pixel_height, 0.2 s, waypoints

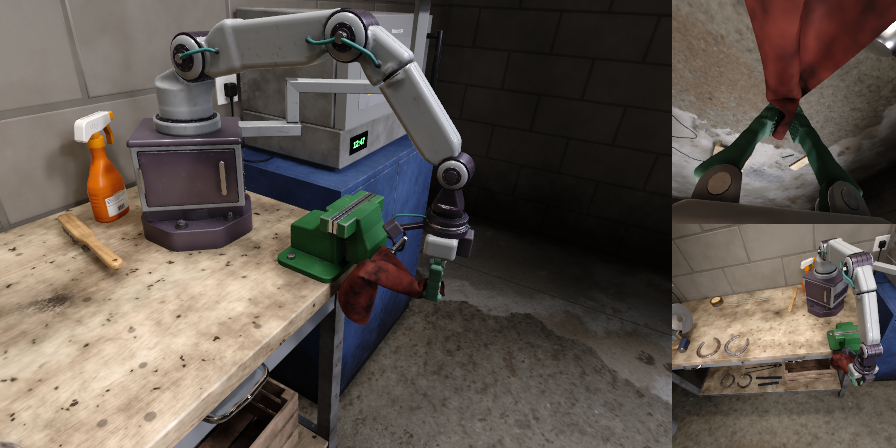R 184 429 568, 0 100 -1, 34 1 94, 2. Camera 447, 2 47 88, 100 -4 0

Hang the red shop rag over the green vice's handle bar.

R432289018500500500540
